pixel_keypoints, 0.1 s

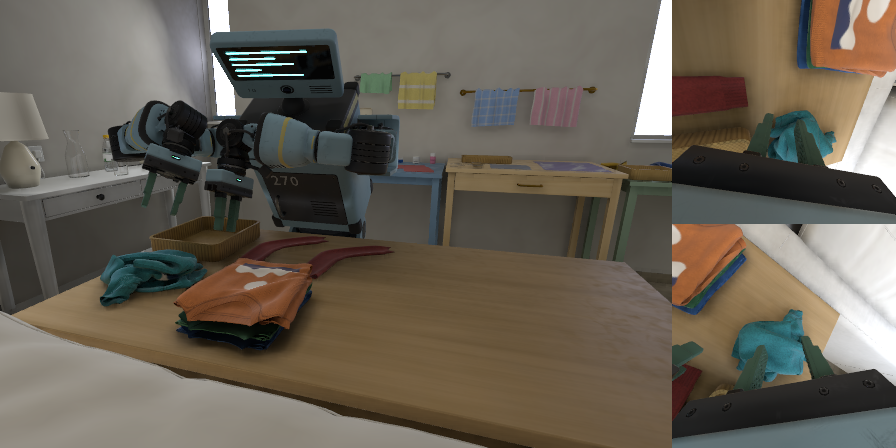R -378 -39 817, -16 95 -27, -82 -28 -49, 48. L -255 4 873, -11 99 -5, -43 -10 -90, 31. Base. Camera 354, 0 -96 -27

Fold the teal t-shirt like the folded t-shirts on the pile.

R333397481337480482299467487 L390427495377503503393504502
